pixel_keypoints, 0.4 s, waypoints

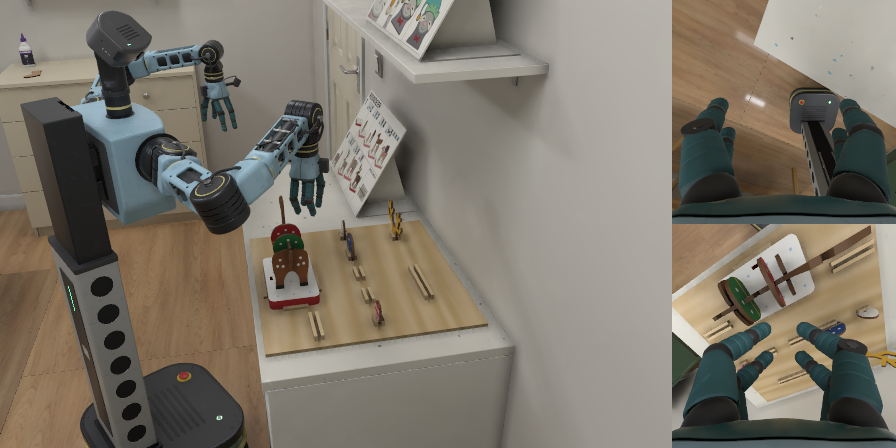R -66 -44 1490, 2 87 49, 28 -47 84, 25, tips 19 -21 131, 19 21 131, -19 21 131, -19 -21 131. L -379 -334 2043, 2 88 47, 62 36 -70, 112, tips 19 66 131, 19 -66 131, -19 -66 131, -19 66 131. Base. Camera 878, -2 -88 -47

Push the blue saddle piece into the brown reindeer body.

R496420557488489560506482549t500499500i500500500m500500500r500500500 L379291500393353500373338500 B500500500
